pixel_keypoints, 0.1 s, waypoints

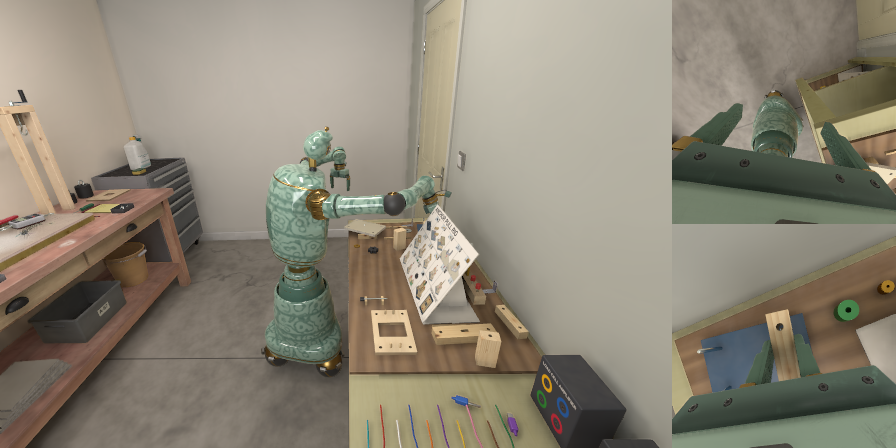R 509 -4 1508, 47 84 28, -20 41 -89, 29. L 26 -229 1963, 3 91 41, 81 21 -54, 110. Base. Camera 765, -5 -91 -41

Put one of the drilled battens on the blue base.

R594467502603497494603499511 L503416501512447500495442501 B500500500
